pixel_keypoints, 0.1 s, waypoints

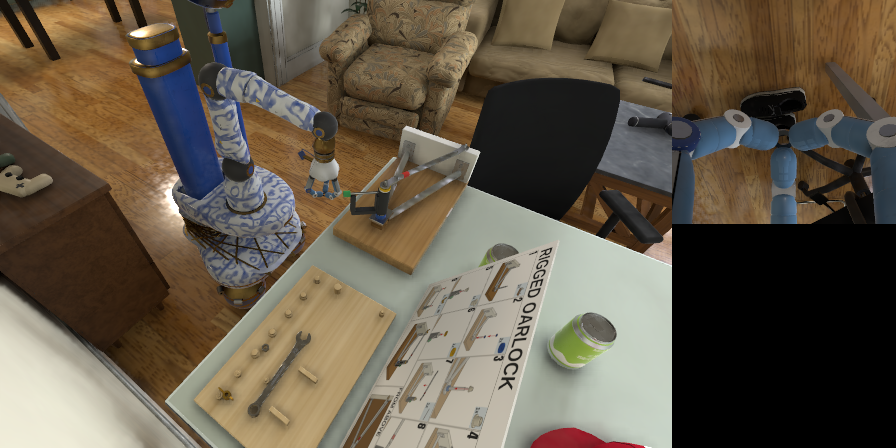R -37 -94 1086, -2 67 75, 93 -26 26, 10, tips 0 -13 132, 11 6 132, -12 6 132. Base. Camera 1407, 2 -67 -74

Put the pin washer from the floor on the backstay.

R487392466484441470491439468t500501498i496497497m504498497 B500500500
